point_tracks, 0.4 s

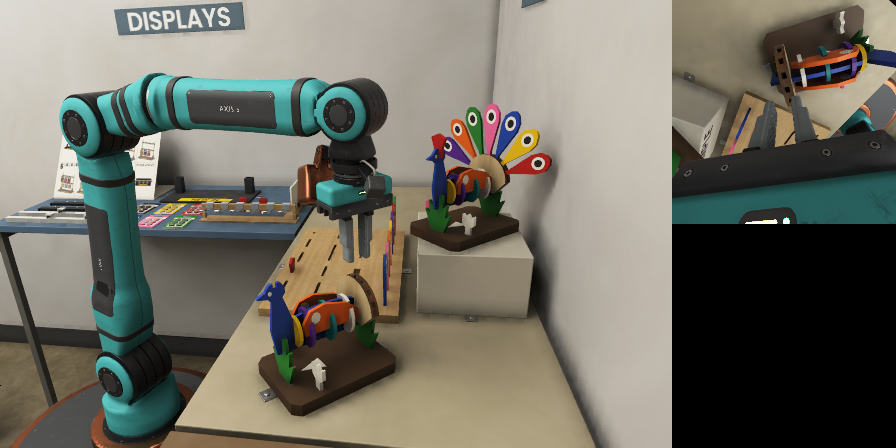R 33 44 757, 4 93 37, -86 22 -47, 20. Camera 1351, -4 -94 -35
0: (353.4, 178.8, 0.713)
1: (365.6, 247.6, 0.767)
2: (344.9, 253.8, 0.748)

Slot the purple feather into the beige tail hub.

0: (370.6, 157.3, 0.779)
1: (382.3, 215.1, 0.853)
2: (356.0, 220.6, 0.840)
